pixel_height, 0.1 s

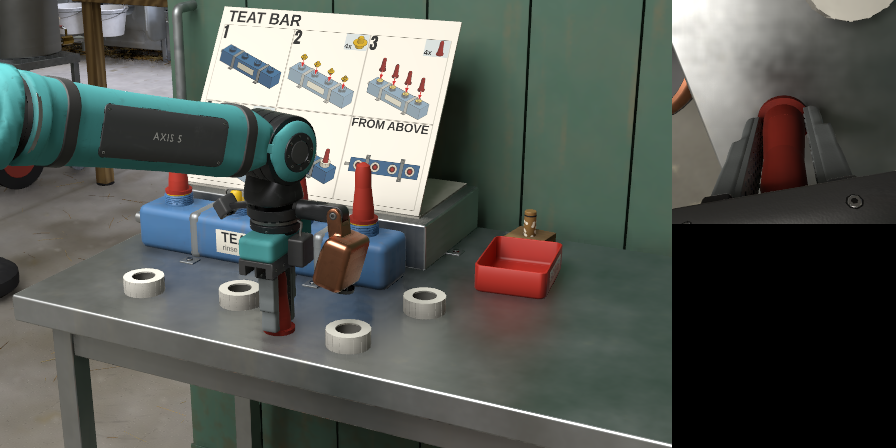R -79 564 1284, 0 100 0, 42 0 91, 31. Camera 583, 0 32 95, 100 1 0

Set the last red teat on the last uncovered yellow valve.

R278315019500500500497
